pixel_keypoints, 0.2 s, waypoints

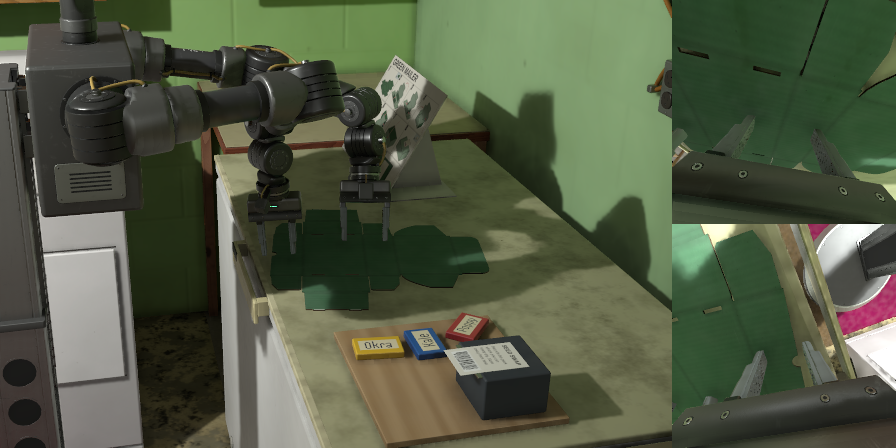R -122 51 1996, 6 92 39, -100 6 0, 50. L 63 26 2063, -1 100 -3, 100 1 3, 78. Base. Camera 870, 1 -92 -40

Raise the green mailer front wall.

R437456500459532500426535500 L528444503550525503505525503 B500500500
